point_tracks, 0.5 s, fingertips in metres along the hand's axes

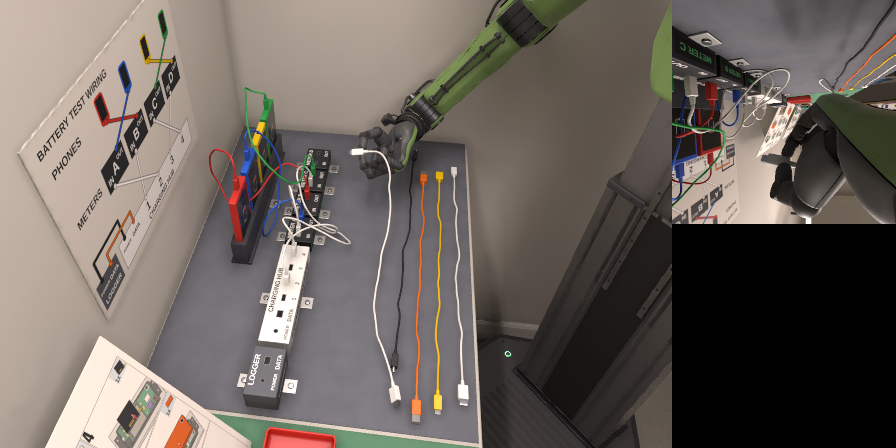R 45 -139 1072, -75 0 -66, 7 99 -9, 2, tips 17 35 106, 19 58 108, 6 45 63, -10 43 56. Base. Camera 824, 0 -69 -73
0: (400.1, 156.1, 1.152)
1: (358.0, 145.4, 1.073)
2: (358.8, 156.4, 1.071)
3 thumb: (0.017, 0.035, 0.106)
4 index: (0.019, 0.058, 0.108)
5 middle: (0.006, 0.045, 0.063)
6 ring: (-0.010, 0.043, 0.056)
base: (0.000, 0.000, 0.000)

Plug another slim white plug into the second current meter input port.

0: (397.5, 162.0, 1.120)
1: (340.6, 163.1, 1.086)
2: (343.2, 171.7, 1.078)
3 thumb: (0.018, 0.040, 0.104)
4 index: (0.020, 0.053, 0.106)
